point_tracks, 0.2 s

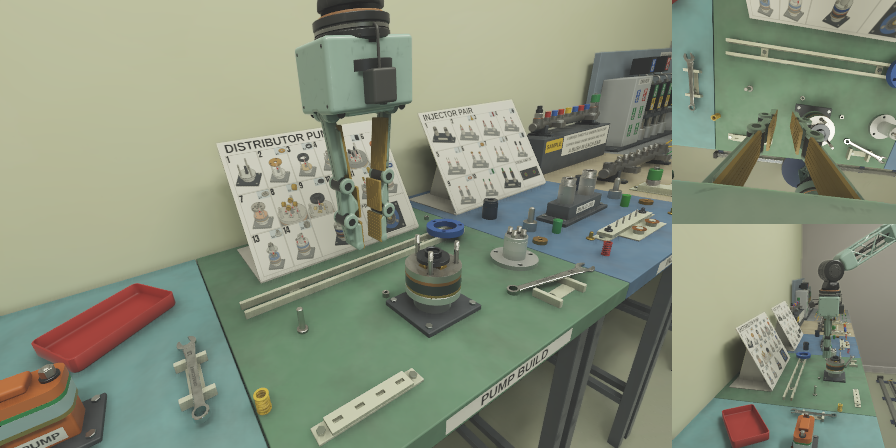R 43 5 473, 10 92 37, 86 -27 43, 28. Base. Camera 344, -9 -92 -37
0: (358.5, 142.6, 0.428)
1: (350.8, 230.7, 0.463)
2: (377.8, 221.7, 0.483)
base: (0.000, 0.000, 0.000)

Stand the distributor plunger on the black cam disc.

0: (312.9, 157.9, 0.427)
1: (307.6, 245.0, 0.462)
2: (336.4, 235.6, 0.483)
